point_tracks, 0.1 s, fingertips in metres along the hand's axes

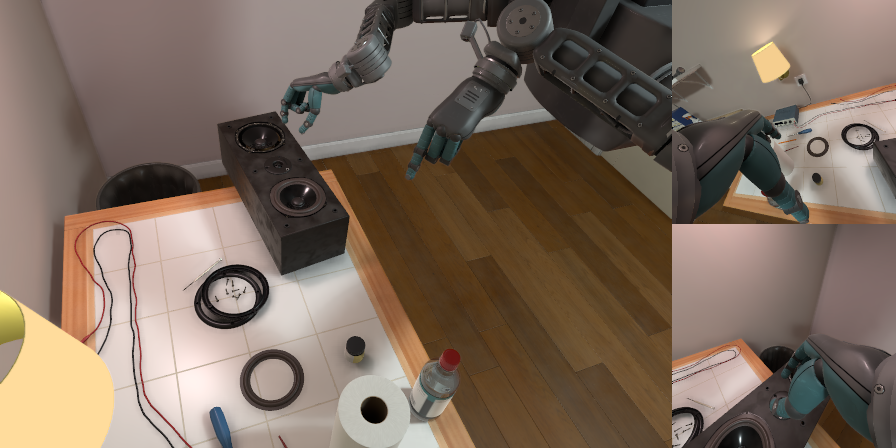R -95 -231 1069, -39 84 39, -79 -52 33, 21, tips 15 21 124, 16 71 125, 6 44 74, -10 40 66. L 155 -106 753, -17 65 74, 67 -47 57, 72, tips 15 12 123, 15 -106 124, 6 -44 75, -10 -40 66. Base. Camera 937, 8 -67 -73
0: (312.5, 71.3, 1.023)
1: (300.2, 125.9, 1.062)
2: (286.5, 117.8, 1.076)
3 thumb: (0.015, 0.021, 0.124)
4 index: (0.016, 0.071, 0.125)
5 middle: (0.006, 0.044, 0.074)
6 ring: (-0.010, 0.040, 0.066)
10: (458.6, 93.8, 0.665)
11: (446.6, 146.6, 0.780)
12: (414.8, 169.0, 0.727)
13 thumb: (0.015, 0.012, 0.123)
14 index: (0.015, -0.106, 0.124)
15 middle: (0.006, -0.044, 0.075)
16 ring: (-0.010, -0.040, 0.066)
base: (0.000, 0.000, 0.000)

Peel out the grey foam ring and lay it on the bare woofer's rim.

0: (313.2, 95.0, 1.048)
1: (294.1, 145.2, 1.081)
2: (285.8, 138.9, 1.094)
3 thumb: (0.015, 0.026, 0.123)
4 index: (0.016, 0.066, 0.124)
5 middle: (0.006, 0.044, 0.073)
6 ring: (-0.010, 0.040, 0.065)
10: (458.6, 93.7, 0.665)
11: (446.5, 146.6, 0.779)
12: (414.9, 168.9, 0.727)
14 index: (0.016, -0.106, 0.124)
15 middle: (0.006, -0.043, 0.075)
16 ring: (-0.010, -0.041, 0.066)
